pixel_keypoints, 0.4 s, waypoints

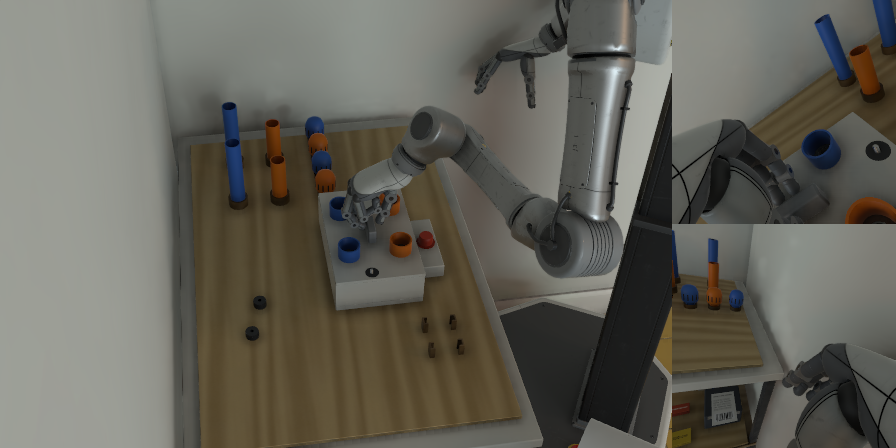R 378 -286 2051, -16 89 43, -87 -34 36, 104, tips 9 -10 133, 25 112 135, 7 113 135, -11 113 131. L 63 -10 1730, 0 73 68, 99 -10 11, 19, tips 15 -31 134, 27 -66 136, 6 -67 136, -11 -46 61. Base. Camera 2079, -1 -74 -68

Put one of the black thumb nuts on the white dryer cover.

R680229500693319500641296500t500500500i500500500m500500500r500500500 L511414468527487470494492469t498509500i499487499m501487500r500502510 B500500500
